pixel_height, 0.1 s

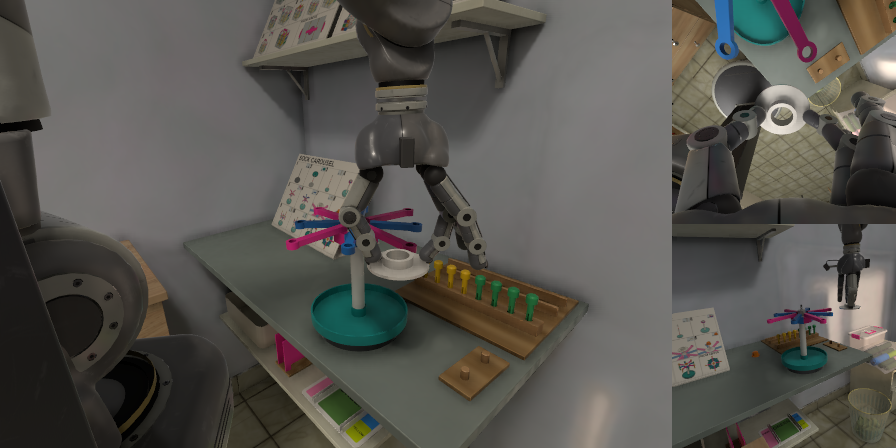R 79 188 434, 1 100 1, 100 -1 -6, 51, tips 0 -37 176, 30 96 176, 0 37 178, -30 95 176. Base. Camera 444, -1 33 94, 100 4 0

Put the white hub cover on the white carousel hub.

R384214291499475501485t500505499i500500500m500491498r500500500 B500500500
